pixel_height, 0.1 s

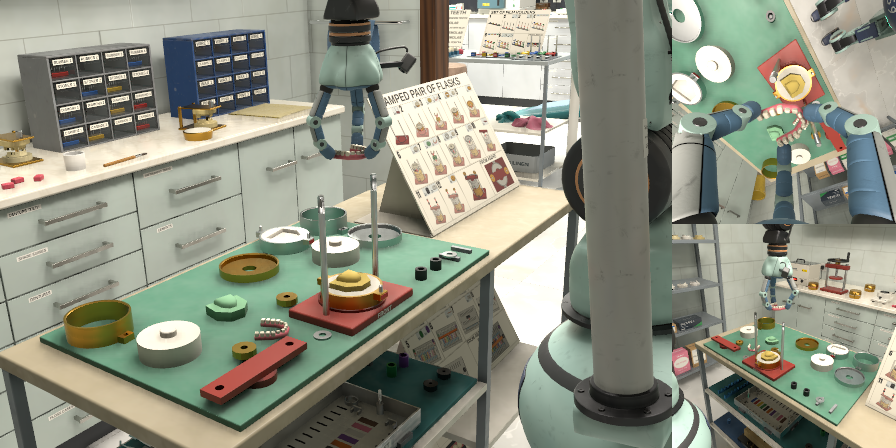R 16 242 1059, 0 100 1, -18 1 -98, 53, tips 0 -36 146, 26 16 146, -32 19 147. Base. Camera 499, -1 32 95, 100 4 0

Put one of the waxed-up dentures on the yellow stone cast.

R348183207499494500485t500508498i495497498m508492497
